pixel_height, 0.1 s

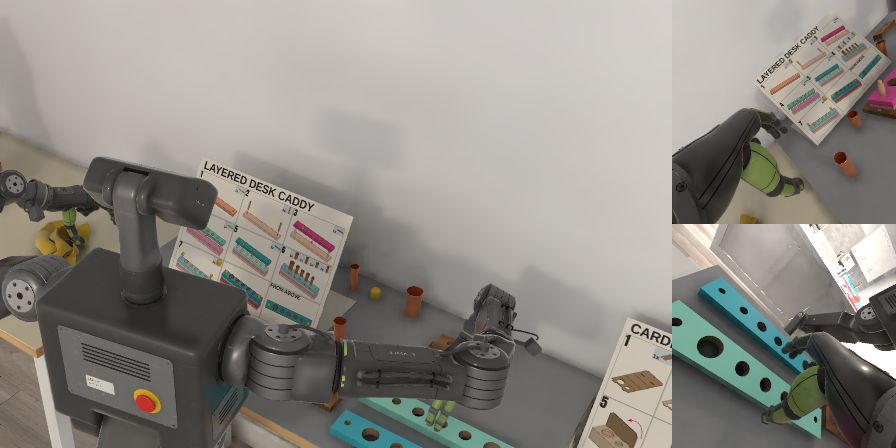R 269 1232 1184, -17 98 3, -54 -7 -84, 88, tips 15 -5 124, 24 98 126, 6 98 126, -10 40 66, -21 40 59. L -478 1117 1576, 32 94 16, -78 35 -52, 70, tips 15 -5 124, 24 -89 125, 6 -90 125, -10 -40 66, -21 -39 59. Base. Camera 1300, 3 57 82, 100 -4 0

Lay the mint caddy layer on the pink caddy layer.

R445407065500500500498t500502500i500498500m500498500r500500500l500500499 L096228183500500500501t500501500i500500500m500500500r500499500l500500500 B500500500
